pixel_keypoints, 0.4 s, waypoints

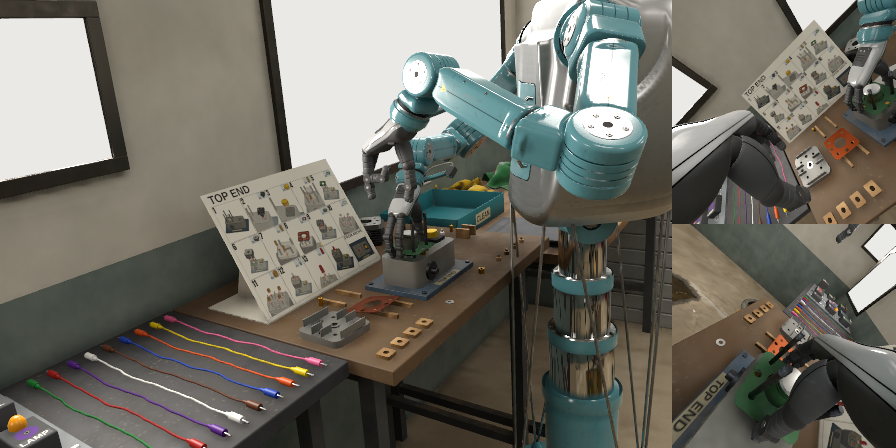R 164 48 1302, 16 96 23, -61 28 -74, 86, tips 15 -4 124, 21 97 125, 4 98 125. L 93 -54 1015, 10 96 26, 78 9 -61, 40, tips 15 -9 125, 15 -84 125, 6 -43 74. Base. Camera 498, -10 -96 -26

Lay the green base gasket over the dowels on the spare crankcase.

R566455500582523496561542504t500507501i500496501m500498500 L546350500565454502539451498t500500500i500500500m500500499 B500500500
